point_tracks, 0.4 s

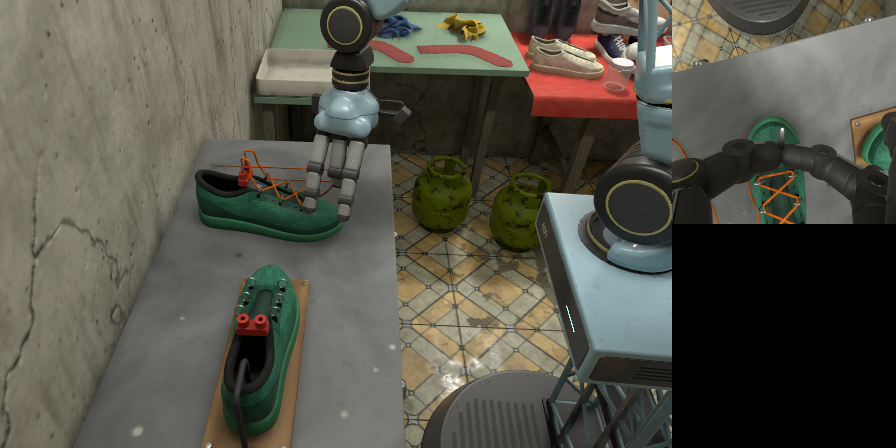R 18 -78 963, -3 83 55, -34 51 -79, 0, tips 0 -14 157, 30 100 175, 0 7 159, -30 96 176. Camera 701, 1 -76 -65
0: (347.7, 116.8, 0.897)
1: (346.8, 177.2, 0.971)
2: (343.2, 182.2, 0.955)
3: (0.000, -0.014, 0.157)
4: (0.030, 0.100, 0.175)
5: (0.000, 0.007, 0.159)
6: (-0.030, 0.096, 0.176)

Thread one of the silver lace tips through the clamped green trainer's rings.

0: (326.7, 140.2, 0.816)
1: (323.0, 207.1, 0.883)
2: (314.0, 210.3, 0.870)
3: (0.000, -0.010, 0.155)
5: (0.000, 0.001, 0.155)
6: (-0.030, 0.095, 0.176)
